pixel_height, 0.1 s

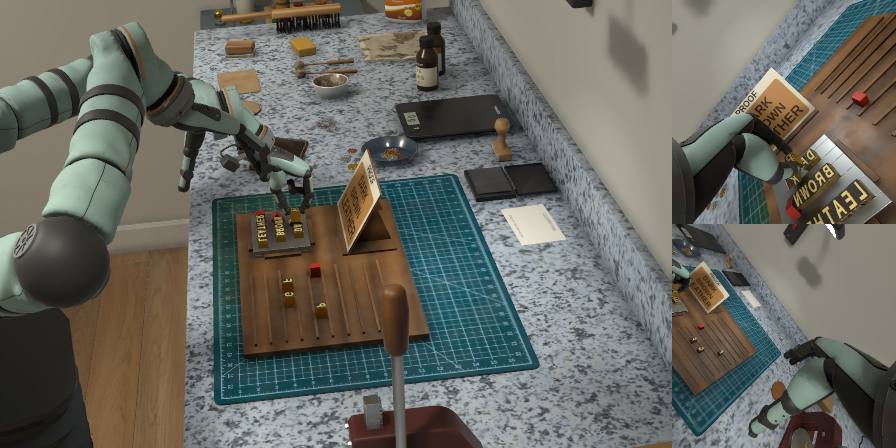R -182 626 1248, 0 100 0, 96 0 27, 81, tips 13 -10 103, 18 89 104, 3 90 105. L -124 879 1625, 0 100 0, -99 0 -10, 4, tips 13 -27 104, 13 -50 105, 5 -37 55. Base. Camera 952, -3 49 87, 100 6 0

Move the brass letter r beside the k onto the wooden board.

R223177326500500500500 L292215074500500500496t501487496i502512495m500499498 B500500500
